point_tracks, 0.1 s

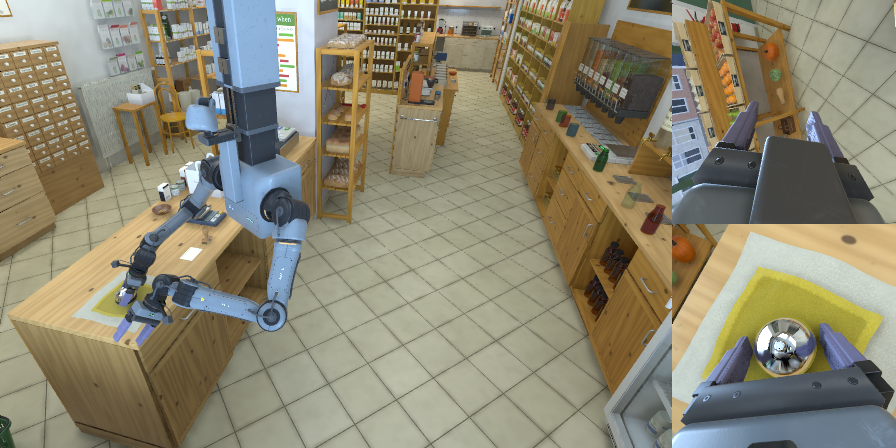R -901 304 1617, -55 80 25, -38 -50 78, 94. L -673 372 1234, -56 82 -7, 47 39 79, 70. Base. Camera 2050, 2 -84 -54
0: (135.2, 272.8, 1.587)
1: (122.6, 303.3, 1.573)
2: (124.1, 285.9, 1.661)
10: (149.9, 306.4, 1.242)
11: (140.2, 339.4, 1.270)
12: (115.0, 335.3, 1.198)
base: (0.000, 0.000, 0.000)

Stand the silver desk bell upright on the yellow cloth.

0: (135.3, 270.1, 1.580)
1: (122.8, 300.7, 1.566)
2: (124.3, 283.3, 1.654)
10: (149.9, 306.4, 1.242)
11: (140.2, 339.4, 1.270)
12: (115.0, 335.2, 1.198)
